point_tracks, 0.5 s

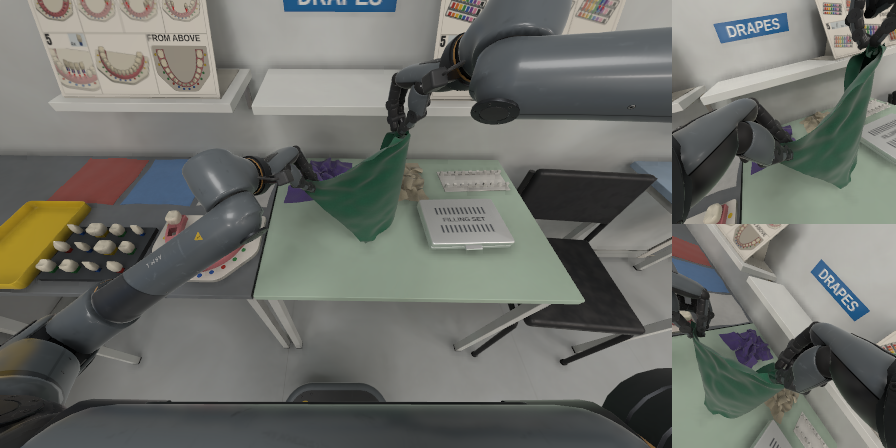R 122 -183 460, -4 51 86, -43 -79 44, 0, tips 17 42 122, 24 56 124, 6 55 123, -14 43 57. L -54 -89 537, 49 37 79, -5 92 -40, 0, tips 15 -38 125, 24 -52 125, 6 -52 125, -14 -43 56. Base. Head 0 52. Camera 1421, 0 -61 -79
0: (421.7, 55.2, 0.356)
1: (402.9, 128.7, 0.455)
2: (397.0, 122.2, 0.464)
3: (0.017, 0.042, 0.122)
4: (0.024, 0.056, 0.124)
5: (0.006, 0.055, 0.123)
6: (-0.014, 0.043, 0.057)
10: (272.3, 148.8, 0.442)
11: (309.8, 186.1, 0.533)
12: (310.6, 178.4, 0.541)
13: (0.015, -0.038, 0.125)
14: (0.024, -0.052, 0.125)
15: (0.006, -0.052, 0.125)
16: (-0.014, -0.043, 0.056)
base: (0.000, 0.000, 0.000)
head: (0.001, 0.909)

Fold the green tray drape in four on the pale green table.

0: (419.9, 78.4, 0.369)
1: (401.3, 143.7, 0.470)
2: (398.4, 136.4, 0.480)
3: (0.019, 0.051, 0.118)
4: (0.023, 0.050, 0.122)
5: (0.006, 0.051, 0.121)
6: (-0.013, 0.042, 0.057)
10: (267.5, 127.0, 0.413)
11: (295.2, 174.9, 0.512)
12: (297.5, 167.1, 0.520)
13: (0.019, -0.059, 0.117)
14: (0.023, -0.040, 0.121)
15: (0.006, -0.043, 0.121)
16: (-0.013, -0.043, 0.056)
